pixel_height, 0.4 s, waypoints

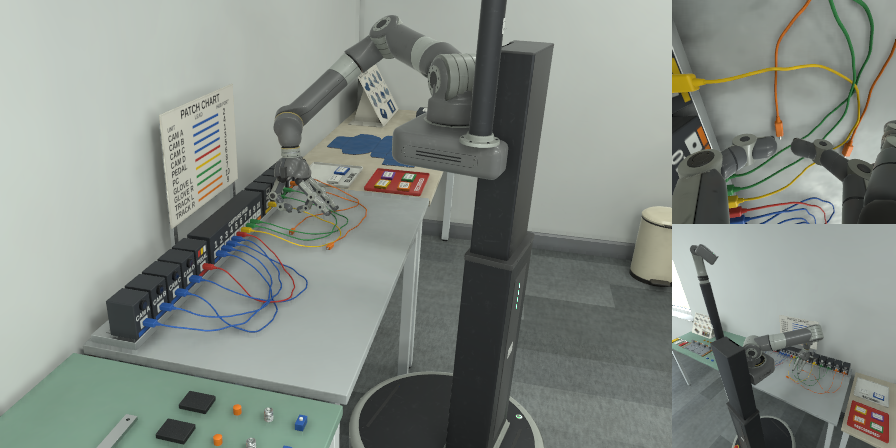R -122 751 1835, 6 99 -14, 93 -11 -36, 16, tips 0 -21 158, 30 124 157, 0 18 160, -30 124 158. Base. Camera 820, 0 40 92, 100 -1 0

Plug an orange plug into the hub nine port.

R295227006500504500501t500499501i500500500m500501500r500501499 B500500500
